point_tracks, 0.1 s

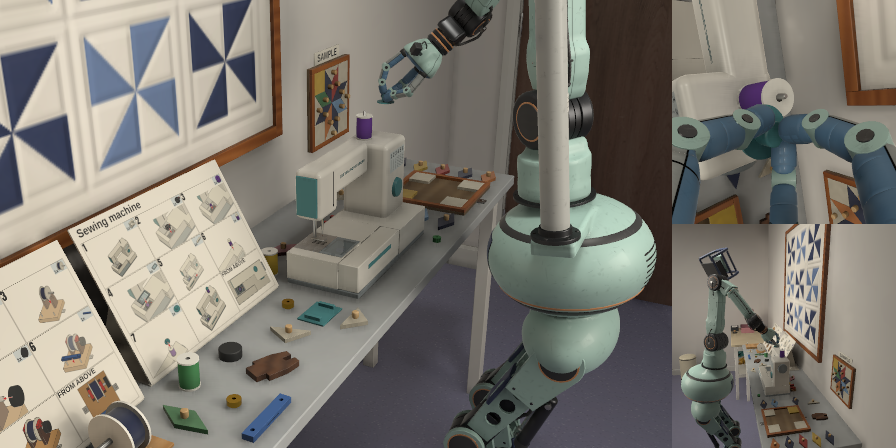R 112 -299 1866, -73 65 21, -40 -66 64, 9, tips 0 -16 146, 4 2 141, -14 8 147. Base. Camera 817, 0 -92 -39
0: (424.3, 54.8, 1.841)
1: (387.1, 94.7, 1.856)
2: (381.6, 87.7, 1.875)
3: (0.000, -0.016, 0.146)
4: (0.004, 0.002, 0.141)
5: (-0.014, 0.008, 0.147)
base: (0.000, 0.000, 0.000)

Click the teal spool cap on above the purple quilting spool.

0: (423.8, 54.8, 1.841)
1: (385.8, 93.6, 1.860)
2: (382.0, 88.7, 1.872)
3: (0.001, -0.007, 0.142)
5: (-0.006, -0.003, 0.141)
